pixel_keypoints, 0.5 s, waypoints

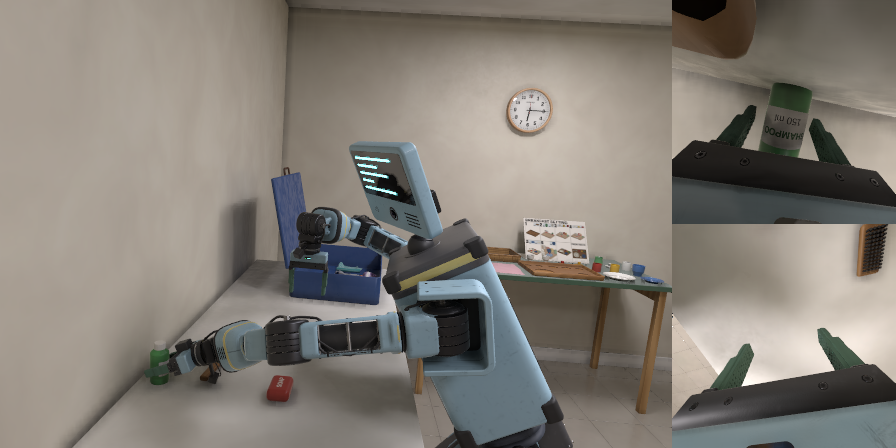R -90 206 1493, -7 99 16, -99 -8 11, 90. L -488 388 1305, -94 30 18, -14 15 -98, 75. Base. Camera 662, 6 -99 -16

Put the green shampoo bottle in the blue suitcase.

R473541500 L361693500314719505330699495 B500500500
